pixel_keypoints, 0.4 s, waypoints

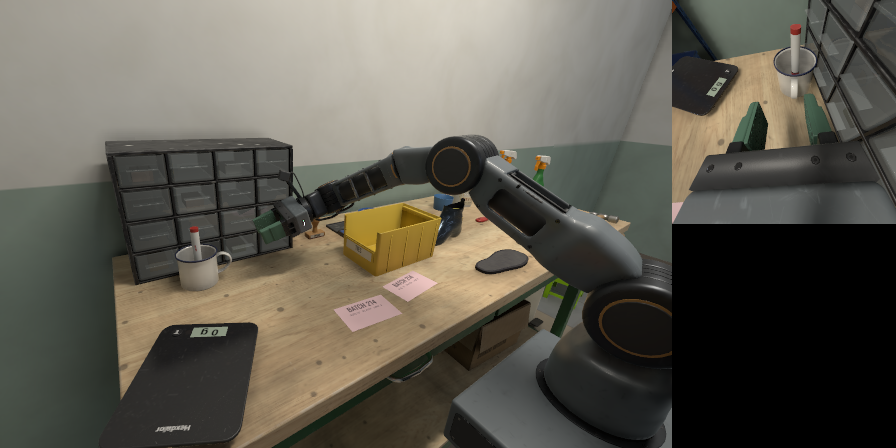R -171 14 727, -85 44 -29, -48 -44 76, 47. Camera 1317, 5 -93 -38

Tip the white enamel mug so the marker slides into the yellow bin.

R466497512421531515418514522
